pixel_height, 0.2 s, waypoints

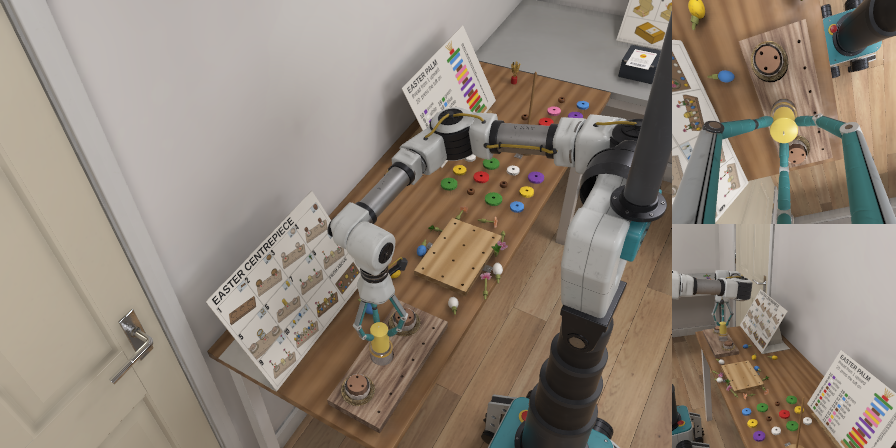R -23 1253 893, 0 100 0, 18 0 -98, 38, tips 0 -25 199, 21 13 199, -22 13 200. Base. Camera 1388, -7 70 71, 100 10 0

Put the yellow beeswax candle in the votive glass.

R379332116500500500485t500509498i489494497m511493497 B500500500
